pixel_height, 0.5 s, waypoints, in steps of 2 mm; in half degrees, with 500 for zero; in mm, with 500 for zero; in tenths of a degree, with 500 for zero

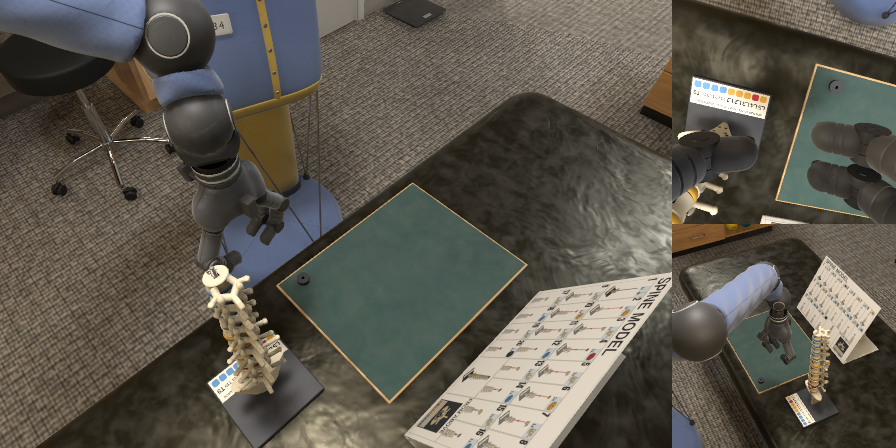R -156 604 418, 3 100 2, 60 -4 80, 34, tips 0 -29 159, 15 28 160, -15 28 160. Base. Camera 1551, -2 79 61, 100 3 0

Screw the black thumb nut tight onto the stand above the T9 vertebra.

R296259386498522504499t500501500i500500500m500501499 B500500500
